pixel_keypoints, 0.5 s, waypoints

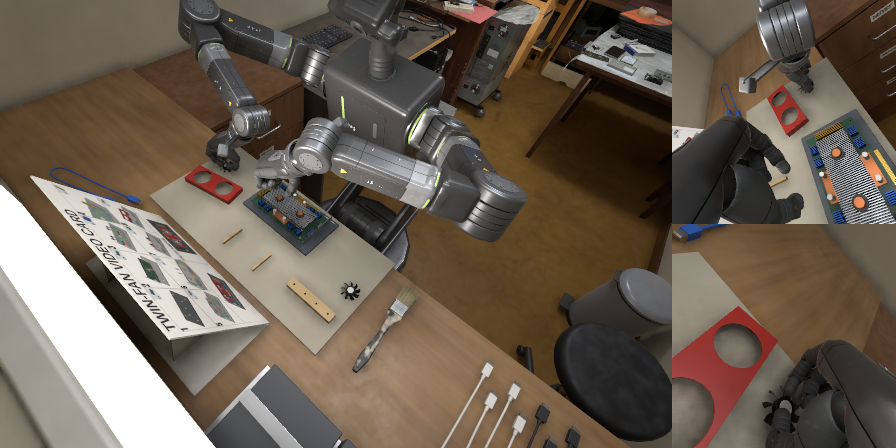R -327 -169 978, -9 58 81, -91 -37 17, 6, tips 17 32 105, 18 64 108, 6 44 74, -10 40 66, -22 39 60. L -124 -80 748, -9 58 81, 83 50 -27, 12, tips 15 -28 124, 15 -66 125, 6 -44 74, -10 -40 66, -22 -39 60. Base. Camera 1531, 9 -58 -81

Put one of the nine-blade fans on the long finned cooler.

R382367503393416504388414502t500503501i500501500m500500500r500500500l501500500 L468408420473469439461468424t500500500i500501500m500500500r500500500l500500500 B500500500
